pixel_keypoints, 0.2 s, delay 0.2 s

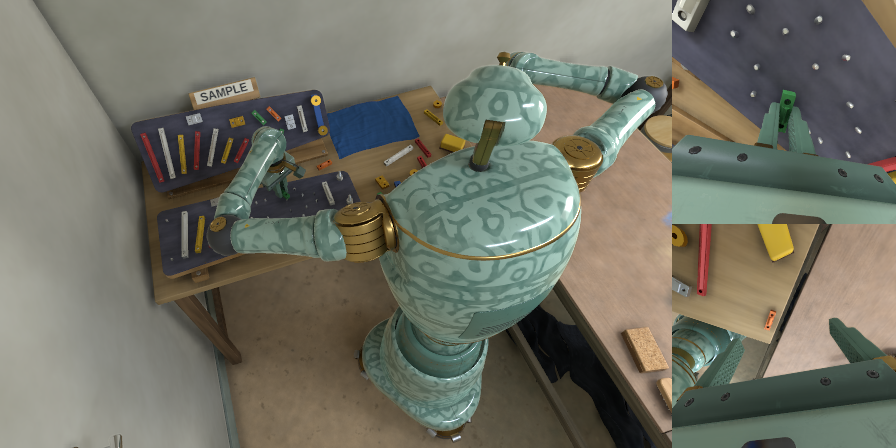R 481 -285 1283, 4 54 84, 60 -69 41, 110. L -164 -99 1306, 5 54 84, -66 65 -38, 13. Base. Camera 1120, -5 -54 -84

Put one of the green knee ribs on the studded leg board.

R673307500 L439416509443457511448451507 B500500500
